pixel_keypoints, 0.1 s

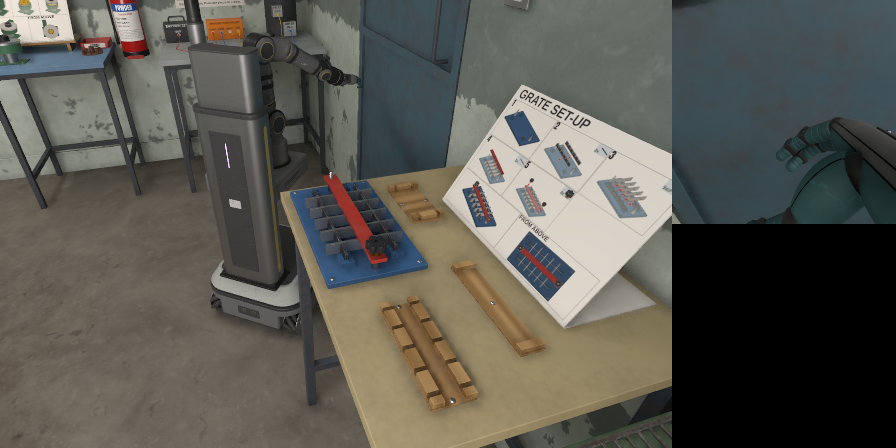R 62 -600 1872, 5 3 100, 100 3 -5, 56, tips 12 5 104, 20 74 105, 5 73 105. Base. Camera 1408, -1 -82 -57

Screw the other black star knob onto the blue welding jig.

R513285508t500500500m500500500 B500500500
